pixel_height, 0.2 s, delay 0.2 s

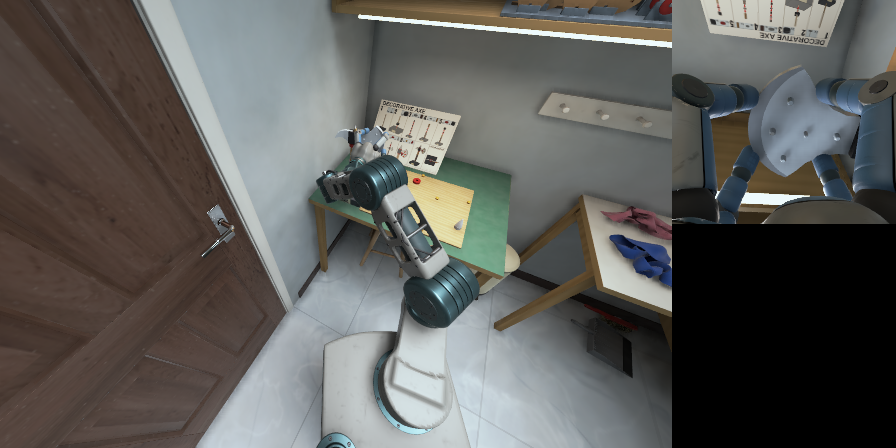R 155 465 801, 46 2 89, -69 -62 37, 80, tips 0 -43 156, 51 0 157, 0 56 158, -48 0 157. Base. Camera 773, 0 77 64, 100 0 0

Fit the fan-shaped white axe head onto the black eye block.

R375142306499501499510t500492500i506500500m500507500r493500500 B500500500
